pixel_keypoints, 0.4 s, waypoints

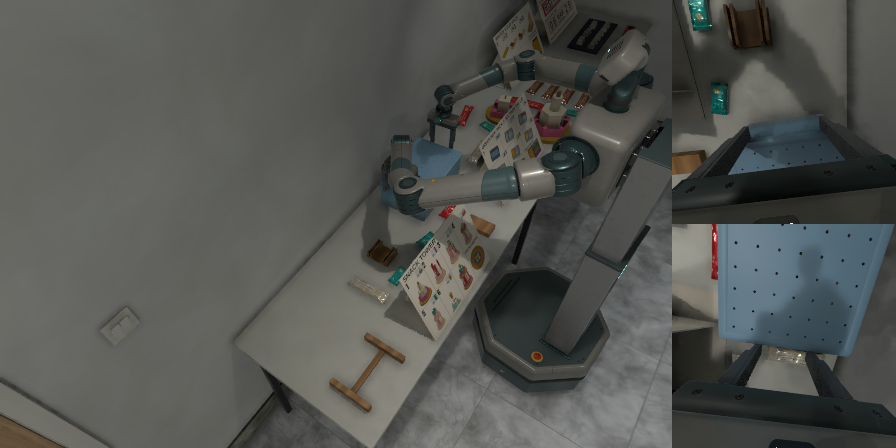R 473 -358 2114, 12 62 77, -80 -39 44, 80. L 263 -123 1945, 8 66 74, -81 -40 44, 128. Base. Camera 1560, -10 -64 -76

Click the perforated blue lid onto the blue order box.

R604352499613390499592379499 L564422505548442507581463505 B500500500
